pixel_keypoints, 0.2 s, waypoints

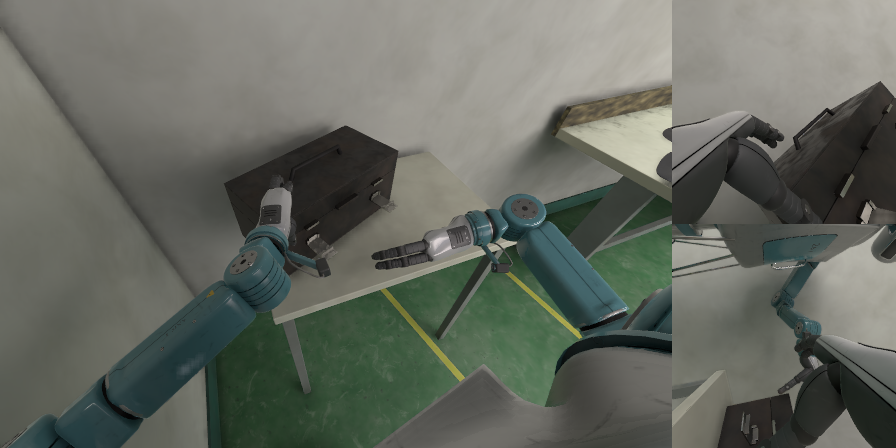R 120 61 554, -71 24 67, -67 9 -74, 96, tips 15 -36 106, 21 129 107, 4 130 108. L -96 -22 579, 3 5 100, 12 99 -5, 96, tips 15 12 123, 21 -106 124, 4 -106 125. Camera 609, 0 -69 -72

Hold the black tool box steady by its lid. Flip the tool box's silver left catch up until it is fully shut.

R590533581545553546518530554t500500500i500500500m500500500 L439475503456525503450442502t500500500i500500500m500500500
